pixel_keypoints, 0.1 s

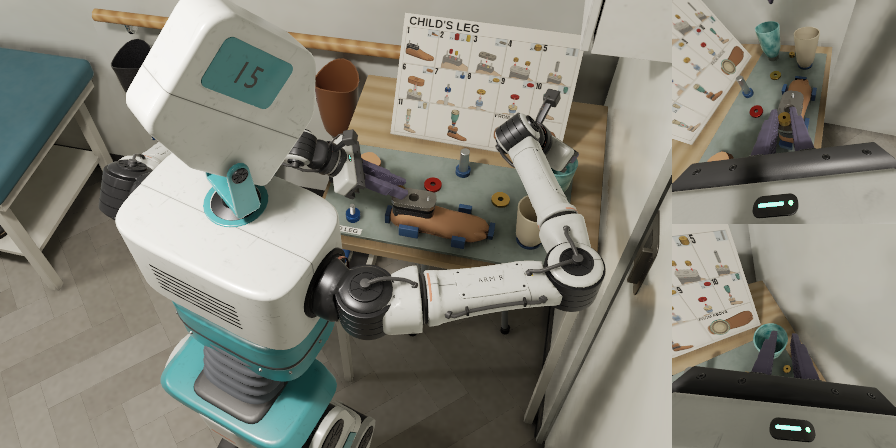R 475 -149 1426, 60 4 80, 63 59 -50, 26. L 139 -79 1498, 82 29 50, 9 79 -60, 22. Base. Camera 1285, -7 -60 -80

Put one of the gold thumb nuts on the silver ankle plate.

R706381500 L518420502564460500561433504 B500500500
